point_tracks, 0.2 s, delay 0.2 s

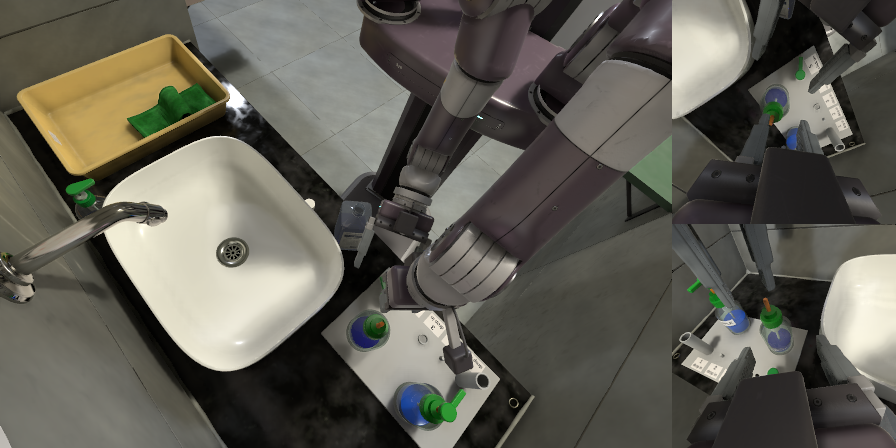R 89 85 597, -35 93 10, -94 -35 2, 89. L 103 125 510, -13 41 90, 99 4 12, 41. Base. Camera 1476, 13 -41 -90
0: (406.6, 208.4, 0.585)
1: (410.2, 279.2, 0.596)
2: (355.4, 258.5, 0.599)
10: (429.1, 283.8, 0.402)
11: (417.8, 302.1, 0.514)
12: (381.0, 301.8, 0.507)
base: (0.000, 0.000, 0.000)

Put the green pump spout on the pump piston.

0: (380.3, 155.7, 0.593)
1: (393.0, 224.2, 0.613)
2: (339.4, 213.4, 0.607)
10: (423.8, 268.9, 0.485)
11: (414.5, 282.8, 0.600)
12: (384.9, 291.4, 0.587)
